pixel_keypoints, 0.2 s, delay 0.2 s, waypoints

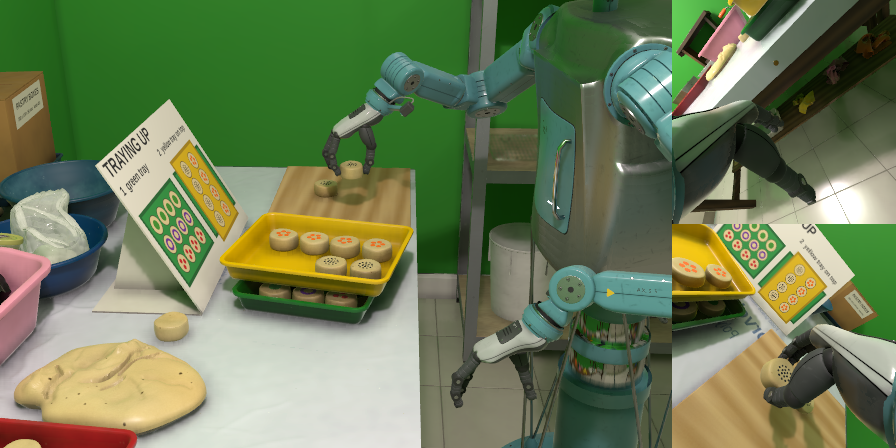R 31 -116 1692, 1 92 39, -100 2 -4, 43, tips 15 16 124, 21 74 125, 5 75 125. L 253 271 1286, 1 92 39, 100 -3 3, 96, tips 15 12 123, 21 -106 124, 4 -106 125. Base. Camera 1449, -1 -92 -39

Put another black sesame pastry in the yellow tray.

R507340471519424472495426471t500509499i500495500m500497499 L661654500692750500620754500 B500500500
